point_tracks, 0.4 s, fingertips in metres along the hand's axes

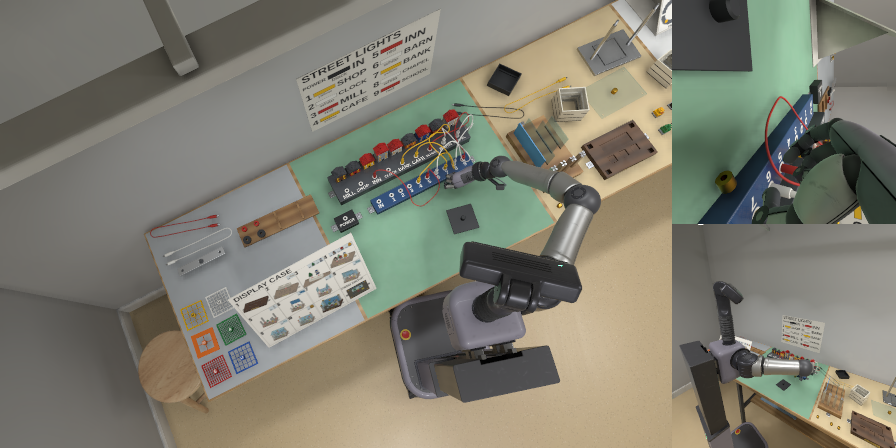R 408 -159 1707, -22 -21 95, -86 51 -8, 17, tips 13 19 91, 14 60 91, 6 36 62, -9 34 56. Base. Camera 1687, -9 -27 -96
0: (467.4, 182.1, 1.593)
1: (455.5, 175.1, 1.709)
2: (446.7, 180.3, 1.706)
3 thumb: (0.013, 0.019, 0.091)
4 index: (0.014, 0.060, 0.091)
5 middle: (0.006, 0.036, 0.062)
6 ring: (-0.009, 0.034, 0.056)
base: (0.000, 0.000, 0.000)

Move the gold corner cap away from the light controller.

0: (471.3, 186.0, 1.606)
1: (460.1, 179.0, 1.723)
2: (451.3, 184.3, 1.720)
4 index: (0.013, 0.060, 0.091)
5 middle: (0.006, 0.037, 0.062)
